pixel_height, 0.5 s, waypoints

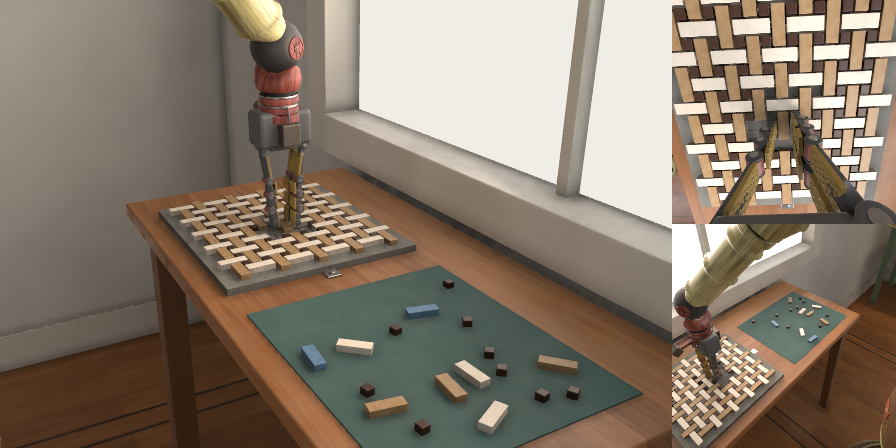R -92 430 1114, 0 100 0, 88 0 48, 20. Camera 469, 0 38 93, 100 0 0

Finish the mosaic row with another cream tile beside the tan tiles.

R290210040500500500500
